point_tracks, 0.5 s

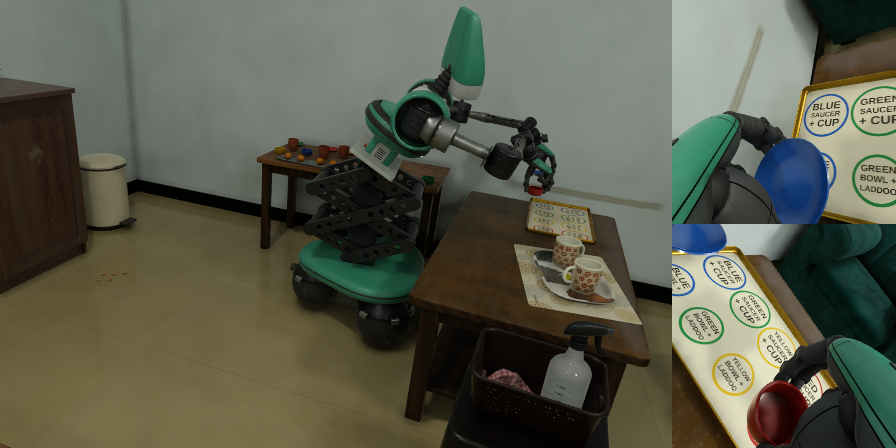R 781 -137 2004, -8 92 38, 99 4 9, 51, tips 15 11 124, 24 77 125, 6 78 125, -10 42 57, -22 41 53. L 870 -216 2173, -7 92 38, -97 3 -25, 79, tips 14 -1 125, 24 -96 125, 6 -94 126, -10 -42 57, -22 -41 52. Base. Camera 1183, 8 -92 -38
0: (541.6, 158.2, 1.959)
1: (525.9, 187.6, 2.001)
2: (543.4, 188.5, 2.007)
3: (0.015, 0.011, 0.124)
4: (0.024, 0.077, 0.125)
5: (0.006, 0.078, 0.125)
6: (-0.010, 0.042, 0.057)
7: (-0.022, 0.041, 0.053)
10: (546.5, 144.4, 2.128)
11: (529.9, 172.2, 2.160)
12: (550.2, 172.1, 2.186)
13: (0.014, -0.001, 0.125)
14: (0.024, -0.096, 0.125)
15: (0.006, -0.094, 0.126)
16: (-0.010, -0.042, 0.057)
17: (-0.022, -0.041, 0.052)
base: (0.000, 0.000, 0.000)

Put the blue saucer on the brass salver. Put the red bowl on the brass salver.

0: (541.5, 157.9, 1.959)
1: (527.6, 187.4, 2.001)
2: (541.5, 188.1, 2.006)
3: (0.016, 0.018, 0.124)
4: (0.023, 0.074, 0.125)
5: (0.006, 0.074, 0.124)
6: (-0.011, 0.043, 0.057)
7: (-0.021, 0.041, 0.053)
10: (546.3, 144.1, 2.128)
11: (531.3, 172.0, 2.162)
12: (548.6, 171.8, 2.184)
13: (0.016, -0.007, 0.125)
14: (0.023, -0.089, 0.126)
16: (-0.011, -0.042, 0.058)
17: (-0.021, -0.041, 0.052)
base: (0.024, -0.004, -0.063)
